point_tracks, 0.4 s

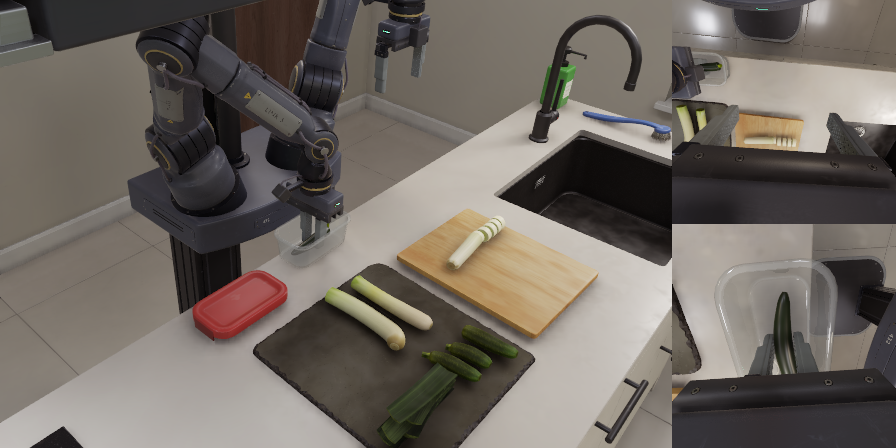R -47 29 1290, -5 82 57, -78 -39 50, 23. L 127 -294 1285, -4 82 57, 66 -40 63, 110. Camera 784, 4 -82 -57
0: (313.6, 186.8, 1.222)
1: (320.1, 241.6, 1.280)
2: (304.0, 233.2, 1.301)
10: (404.2, 17.6, 1.216)
11: (416.7, 69.2, 1.326)
12: (378.0, 85.9, 1.244)

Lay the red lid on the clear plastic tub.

0: (313.3, 188.1, 1.224)
1: (322.0, 244.0, 1.278)
2: (301.5, 233.2, 1.305)
